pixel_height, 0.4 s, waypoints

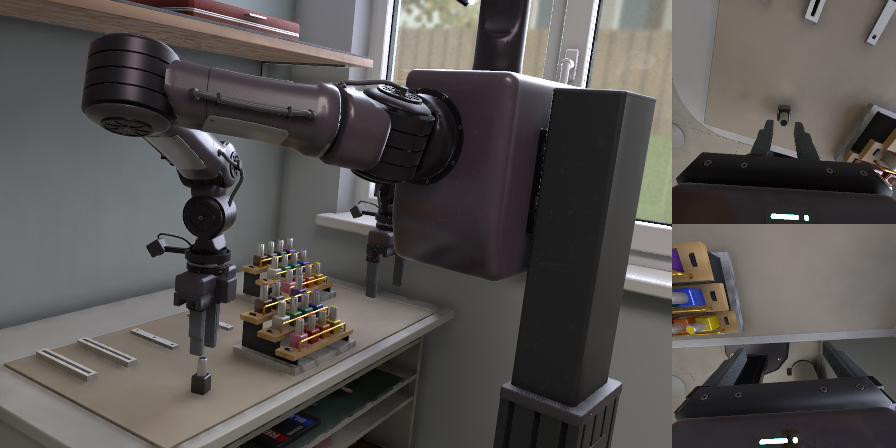R 134 352 1277, 0 100 0, 53 0 85, 110. L -176 382 950, 0 100 0, 32 0 95, 29. Base. Camera 470, 2 18 98, 100 -9 0

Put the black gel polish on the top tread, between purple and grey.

R384285117 L201359061500499500500 B500500500
